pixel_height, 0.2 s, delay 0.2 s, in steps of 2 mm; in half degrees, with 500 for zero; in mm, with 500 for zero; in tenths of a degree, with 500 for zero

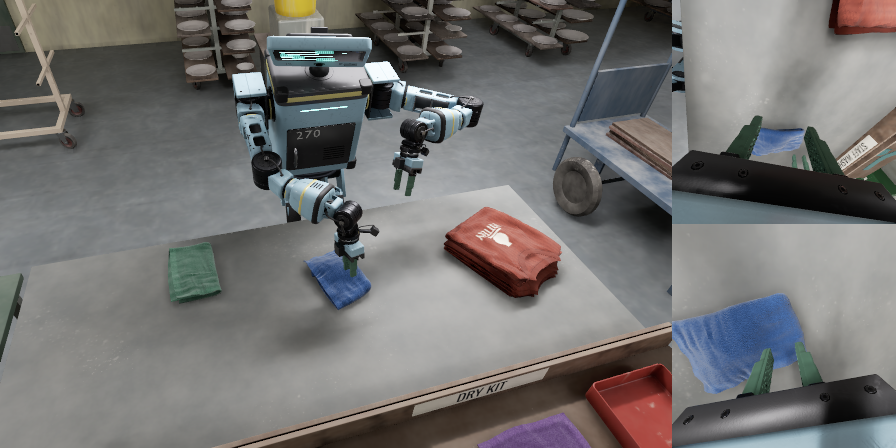R 73 1092 1021, 7 99 -13, 47 -15 -87, 31. L 258 970 1294, -11 93 -34, 45 -26 -85, 60. Base. Camera 2004, 2 66 75, 100 -3 0

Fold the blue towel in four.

R349268458500499500500 L401188517500500500500 B500500500
